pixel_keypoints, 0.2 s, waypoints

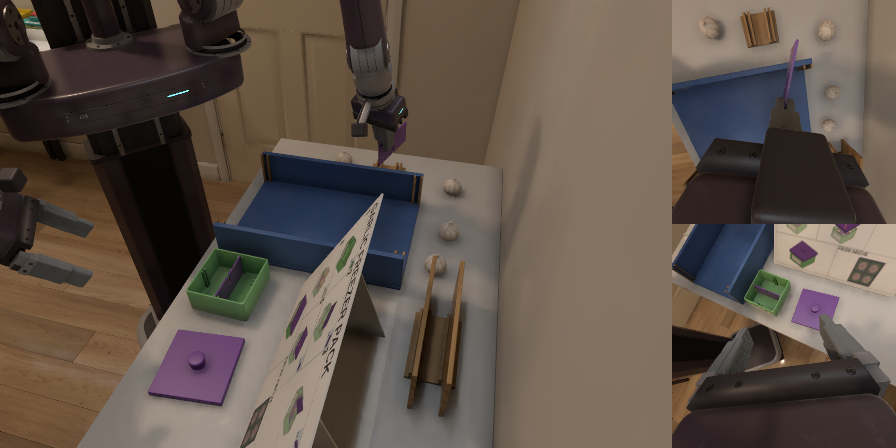R -377 40 725, 65 37 66, 32 66 -68, 94. L 103 -168 1006, 22 52 82, 81 37 -45, 2. Base. Camera 751, -2 -74 -67

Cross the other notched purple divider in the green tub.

R158494500248502500246582500 L503323393524398396519393397 B500500500
